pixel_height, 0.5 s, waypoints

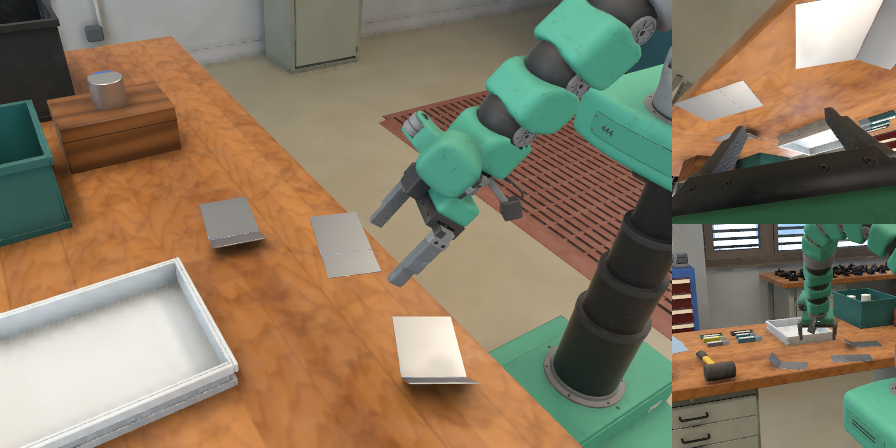R 86 456 555, -56 82 -8, 13 0 -99, 108. Camera 555, 2 61 79, 100 -4 0

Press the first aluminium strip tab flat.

R441299089499510501500
